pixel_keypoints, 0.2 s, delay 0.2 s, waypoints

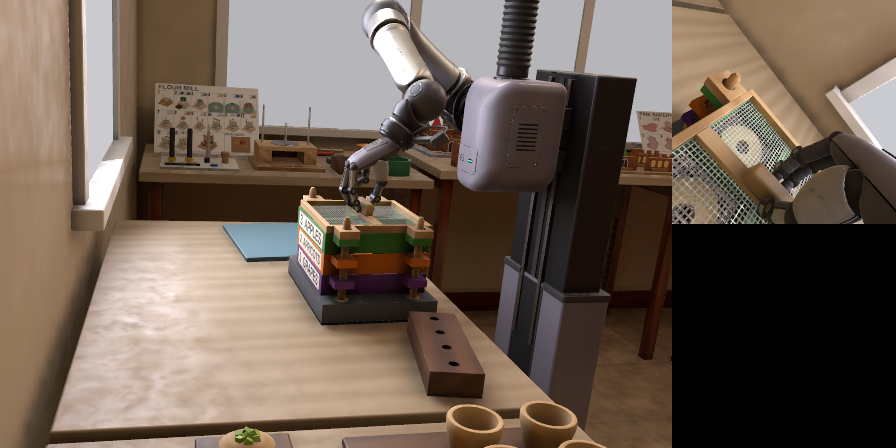R 47 -32 1169, -7 97 24, -97 0 -26, 10, tips 12 28 104, 19 50 105, 5 50 105, -8 36 47. Base. Camera 420, 7 -97 -25

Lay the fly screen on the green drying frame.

R533350497539458499515458496t500492500i500507500m500507500r500500502 B500500500
